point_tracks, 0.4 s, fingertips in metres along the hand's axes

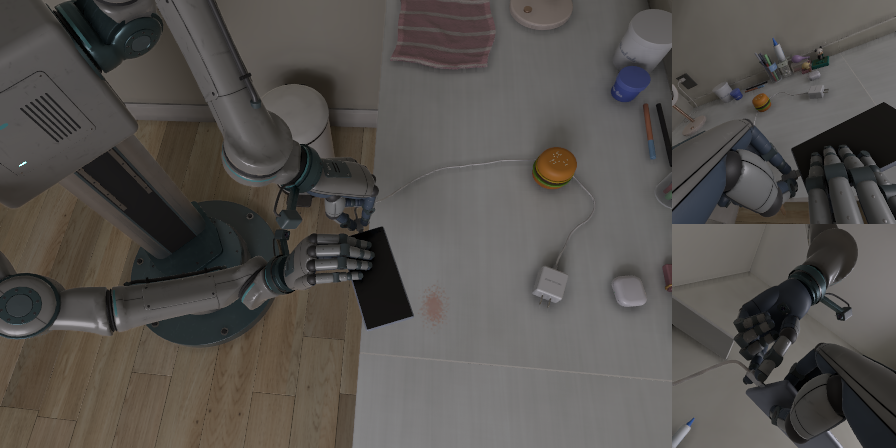R 43 41 684, 100 -3 -7, -7 -40 -91, 5, tips 14 37 122, 20 55 119, 4 57 123, -12 58 120, -27 59 108. L 32 -3 698, 13 58 80, -94 33 -8, 0, tips 15 -40 122, 16 -60 122, 7 -32 70, -8 -29 64, -17 -31 57. Camera 766, -8 -41 -91
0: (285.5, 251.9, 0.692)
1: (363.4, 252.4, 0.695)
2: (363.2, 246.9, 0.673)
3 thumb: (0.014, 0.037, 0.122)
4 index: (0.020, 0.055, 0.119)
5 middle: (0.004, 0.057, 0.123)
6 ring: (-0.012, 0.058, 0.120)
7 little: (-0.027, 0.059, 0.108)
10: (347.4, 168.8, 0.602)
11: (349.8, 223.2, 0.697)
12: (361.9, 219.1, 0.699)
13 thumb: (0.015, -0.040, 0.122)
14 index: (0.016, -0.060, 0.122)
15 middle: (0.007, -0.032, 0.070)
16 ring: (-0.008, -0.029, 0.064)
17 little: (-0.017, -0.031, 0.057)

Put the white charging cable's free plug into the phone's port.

0: (284.8, 249.7, 0.693)
1: (362.7, 249.3, 0.694)
2: (362.4, 244.7, 0.676)
3 thumb: (0.020, 0.056, 0.115)
4 index: (0.021, 0.042, 0.113)
5 middle: (0.004, 0.056, 0.122)
7 little: (-0.028, 0.060, 0.108)
10: (348.6, 172.0, 0.600)
11: (350.9, 226.3, 0.695)
12: (363.0, 222.1, 0.697)
13 thumb: (0.025, -0.074, 0.101)
14 index: (0.023, -0.025, 0.105)
16 ring: (-0.008, -0.028, 0.062)
17 little: (-0.017, -0.031, 0.058)
